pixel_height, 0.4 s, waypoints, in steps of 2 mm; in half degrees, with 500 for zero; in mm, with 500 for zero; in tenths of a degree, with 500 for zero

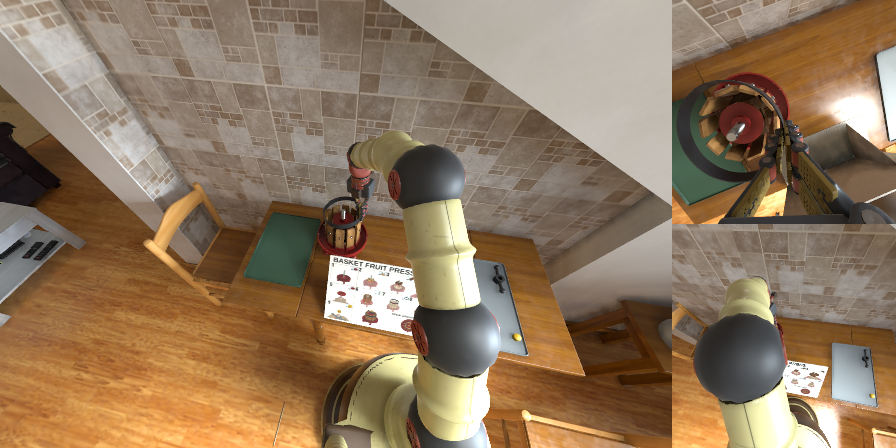R 105 731 616, 10 99 -5, 87 -11 -49, 1. Base. Camera 1749, 0 79 61, 100 0 0

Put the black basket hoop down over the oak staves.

R360213508500500500499 B500499500
